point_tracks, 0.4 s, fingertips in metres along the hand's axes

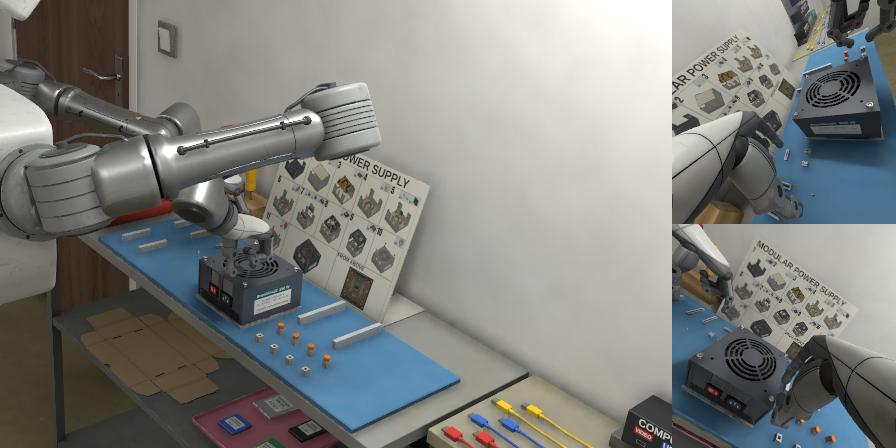R -167 85 1714, -3 85 53, 76 -33 57, 6, tips 17 35 122, 18 67 124, 7 47 79, -11 44 71. L -244 1 1955, -9 91 40, -98 -14 10, 54, tips 11 -3 134, 16 -99 135, 7 -47 80, -11 -44 71. Base. Camera 922, 9 -91 -41
0: (244.4, 213.9, 1.651)
1: (240.1, 271.0, 1.707)
2: (251.4, 266.0, 1.721)
3 thumb: (0.017, 0.035, 0.122)
4 index: (0.018, 0.067, 0.124)
5 middle: (0.007, 0.047, 0.079)
6 ring: (-0.011, 0.044, 0.071)
10: (223.3, 171.0, 1.906)
11: (204.3, 220.9, 1.958)
12: (237.9, 225.8, 1.951)
13 thumb: (0.011, -0.003, 0.134)
14 index: (0.016, -0.099, 0.135)
15 middle: (0.007, -0.047, 0.080)
16 ring: (-0.011, -0.044, 0.071)
base: (0.000, 0.000, 0.000)

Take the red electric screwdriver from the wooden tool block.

0: (244.2, 213.9, 1.650)
1: (240.0, 271.1, 1.706)
2: (251.4, 266.0, 1.721)
5 middle: (0.007, 0.047, 0.080)
6 ring: (-0.011, 0.044, 0.070)
10: (223.2, 170.9, 1.906)
11: (197.6, 219.8, 1.959)
12: (244.3, 226.7, 1.949)
13 thumb: (0.009, 0.009, 0.133)
14 index: (0.024, -0.111, 0.135)
15 middle: (0.005, -0.087, 0.131)
16 ring: (-0.013, -0.071, 0.122)
